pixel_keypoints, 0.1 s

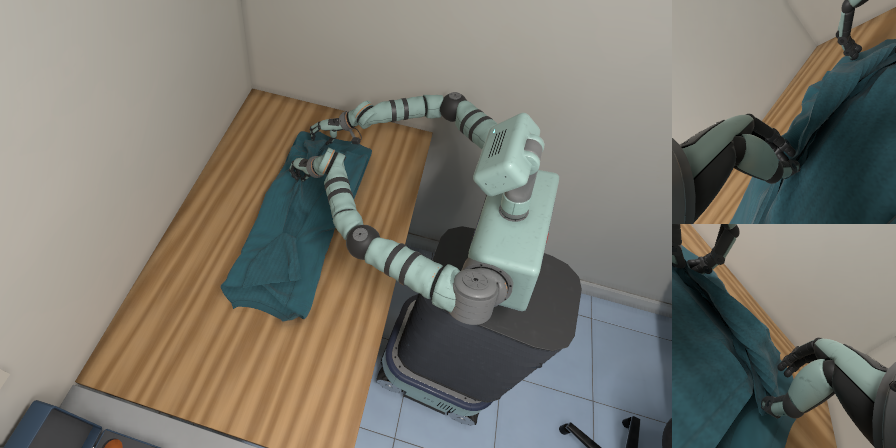R -54 -298 1639, -35 47 81, -92 -33 -20, 39, tips 13 13 104, 18 65 105, 4 65 105. L -118 -156 1530, -17 48 86, 83 54 -13, 5, tips 13 -29 104, 18 -47 105, 3 -47 105. Base. Camera 2061, 5 -55 -83

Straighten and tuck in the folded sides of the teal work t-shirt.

R495340500493379501475368500t500499500i499500500m500500500 L467396500465431500461426499t500496500i500505500m500505500 B500500500
